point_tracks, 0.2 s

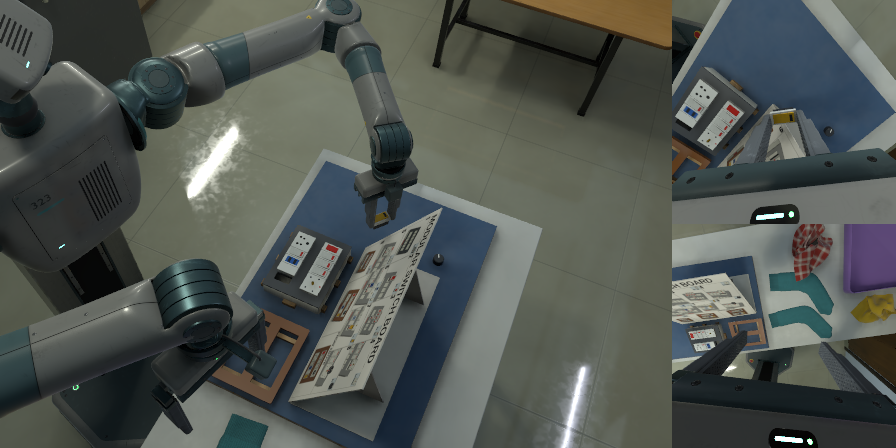R -158 223 873, -3 56 83, -65 62 -44, 128. L 103 -15 1450, -2 55 83, 90 -35 25, 44. Base. Camera 2133, 3 -56 -83
0: (209.1, 351.0, 0.774)
1: (258.4, 347.2, 0.906)
2: (179.7, 425.4, 0.841)
10: (384.3, 184.8, 1.350)
11: (392.1, 211.5, 1.458)
12: (367.5, 221.2, 1.442)
base: (0.000, 0.000, 0.000)

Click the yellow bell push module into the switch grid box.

0: (209.1, 351.0, 0.774)
1: (258.6, 347.4, 0.906)
2: (179.8, 425.5, 0.841)
10: (354.7, 195.6, 1.336)
11: (363.1, 225.8, 1.438)
12: (340.5, 227.9, 1.433)
